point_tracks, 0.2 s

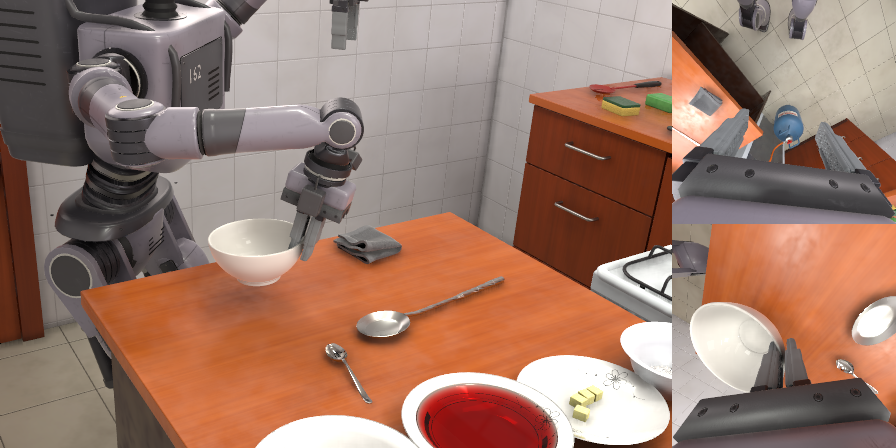R -53 37 1252, -29 86 43, 91 38 -15, 11. L 17 -376 1669, -5 91 40, 22 -38 90, 94. Camera 650, 5 -91 -40
0: (322.4, 177.7, 1.201)
1: (291.1, 243.2, 1.254)
2: (309.4, 251.0, 1.250)
10: (346.9, -23.9, 1.621)
11: (349.3, 32.4, 1.720)
12: (337.3, 42.6, 1.618)

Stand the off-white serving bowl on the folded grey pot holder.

0: (344.5, 169.2, 1.235)
1: (318.4, 233.2, 1.294)
2: (329.1, 238.8, 1.288)
10: (346.9, -23.7, 1.622)
11: (349.3, 32.7, 1.721)
12: (337.3, 42.8, 1.619)
